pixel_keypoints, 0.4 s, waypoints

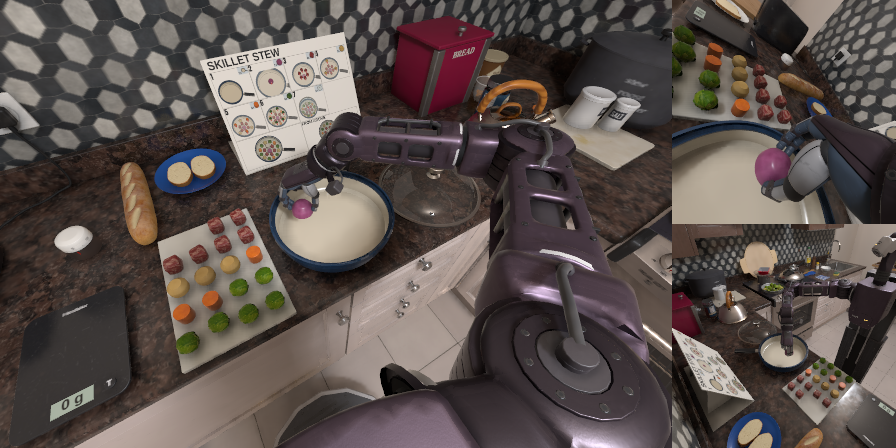R -79 -42 591, 0 61 79, -98 -15 11, 40, tips 13 9 105, 20 62 105, 5 62 105, -9 35 47, -18 35 43. Base. Camera 541, 0 -62 -79

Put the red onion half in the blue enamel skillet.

R497411546507474540488471537t501509499i500496499m500496499r500500500l500500500 B500500500
